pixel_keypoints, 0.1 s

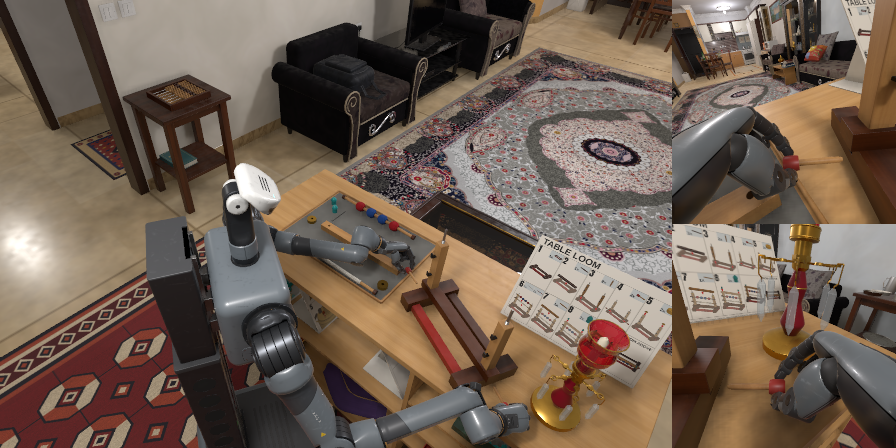R 475 517 1231, 14 28 95, 99 -5 -13, 6, tips 17 32 123, 25 62 125, 6 45 63, -14 43 56. L 257 159 1602, 39 85 35, -78 51 -36, 6, tips 17 -31 123, 25 -61 124, 6 -45 64, -13 -42 57. Base. Camera 1223, 2 -75 -66

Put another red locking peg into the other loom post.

R679783500666775500671775501t501504499i499496499m500499502r500499502 L565526507575568508578565505t502490497i499510497m500500500r500499499 B500500500
